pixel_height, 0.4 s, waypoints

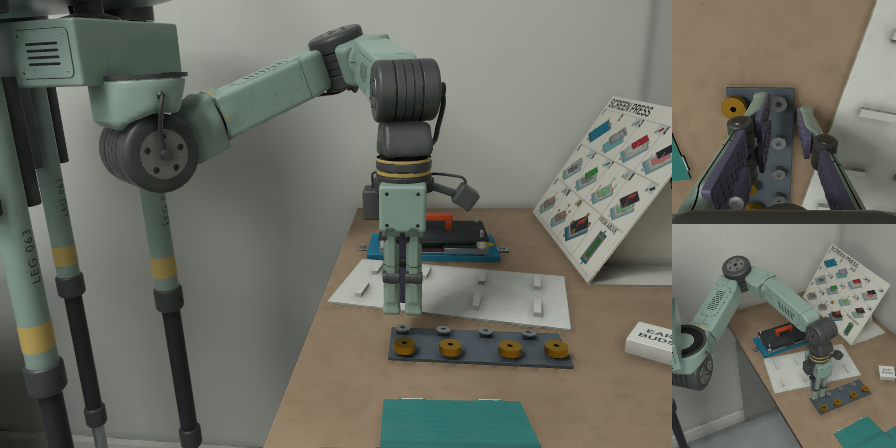R 73 283 620, -1 100 1, 15 0 99, 24. Base. Camera 339, -1 29 96, 100 4 0

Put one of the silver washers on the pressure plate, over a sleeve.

R402297053500501500500 B500500500
